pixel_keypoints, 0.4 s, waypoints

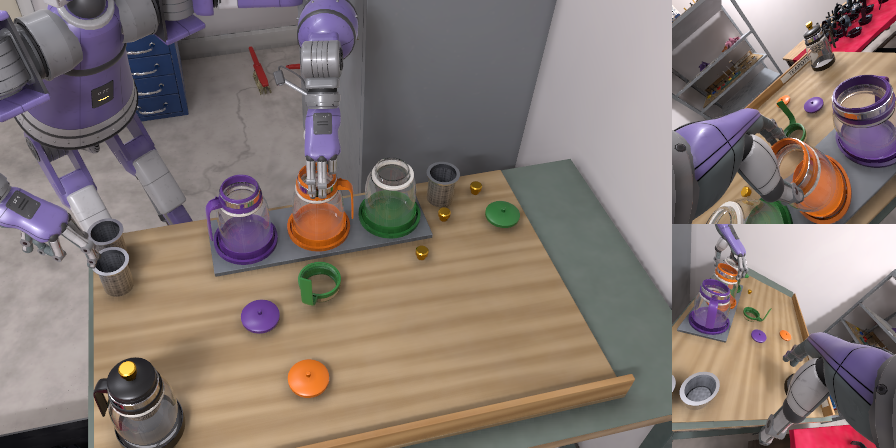R -443 45 1143, 1 67 74, 98 15 -14, 96, tips 15 -10 124, 23 103 125, 7 104 126, -10 40 66. L -36 -91 1372, 1 67 74, -3 -74 67, 68, tips 15 -6 125, 24 -89 125, 6 -90 125, -10 -41 58. Base. Camera 1125, 0 -67 -74

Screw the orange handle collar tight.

R202464501193533501259549501t500500500i500500500m500499500r500500499 L480365507493420499470451514t505443482i497532496m500530493r500499498 B500500500
